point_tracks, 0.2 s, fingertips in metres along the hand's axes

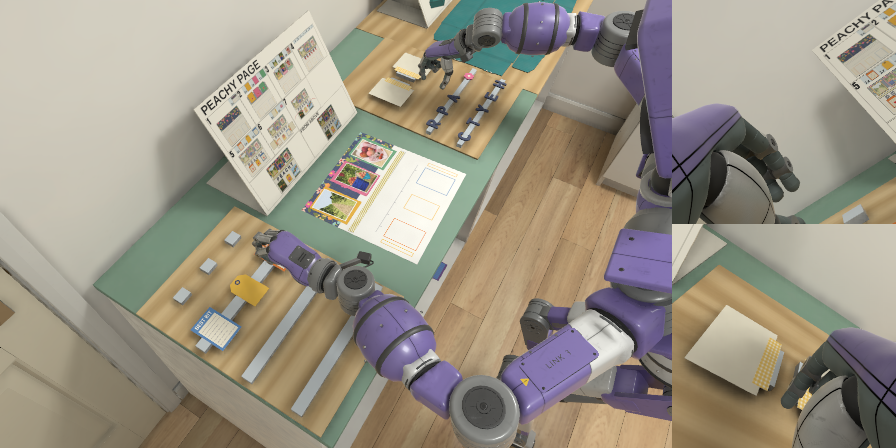R 271 -401 1356, 0 57 82, -78 -51 35, 29, tips 15 17 125, 15 78 125, 6 44 74, -10 40 66. L -137 55 989, -61 10 79, 60 71 37, 20, tips 15 -30 125, 24 -65 125, 6 -65 125, -10 -40 66. Base. Camera 947, 0 -57 -82
0: (440.1, 41.3, 1.257)
1: (439.8, 82.8, 1.347)
2: (424.8, 75.7, 1.364)
3 thumb: (0.015, 0.017, 0.125)
4 index: (0.015, 0.078, 0.125)
5 middle: (0.006, 0.044, 0.074)
6 ring: (-0.010, 0.040, 0.066)
10: (300.3, 246.3, 0.894)
11: (274.3, 256.7, 0.996)
12: (261.4, 243.2, 0.981)
13 thumb: (0.015, -0.030, 0.125)
14 index: (0.024, -0.065, 0.125)
15 middle: (0.006, -0.065, 0.125)
16 ring: (-0.010, -0.040, 0.066)
base: (0.000, 0.000, 0.000)

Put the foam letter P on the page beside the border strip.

0: (440.1, 41.6, 1.257)
1: (439.9, 83.0, 1.346)
2: (424.8, 75.9, 1.364)
3 thumb: (0.015, 0.016, 0.125)
6 ring: (-0.010, 0.040, 0.067)
10: (300.3, 246.5, 0.894)
11: (274.3, 256.9, 0.996)
12: (261.4, 243.3, 0.981)
13 thumb: (0.015, -0.029, 0.125)
base: (-0.009, 0.009, 0.000)
